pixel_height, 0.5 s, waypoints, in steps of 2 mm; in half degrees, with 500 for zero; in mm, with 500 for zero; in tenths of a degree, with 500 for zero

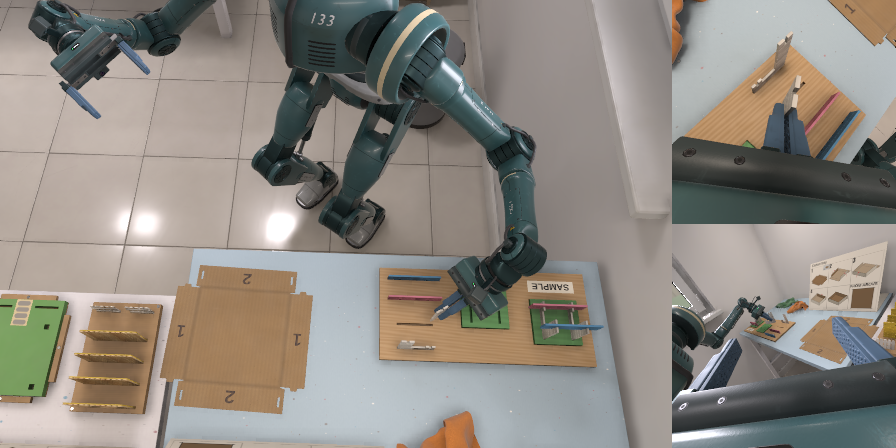R -395 760 590, 71 7 -70, -70 17 -69, 110. L 219 1010 238, -55 77 -31, -49 -1 87, 3. Base. Camera 1874, 0 92 39, 100 0 0

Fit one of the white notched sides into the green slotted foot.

R117088557 L474304432502434497497 B500500500
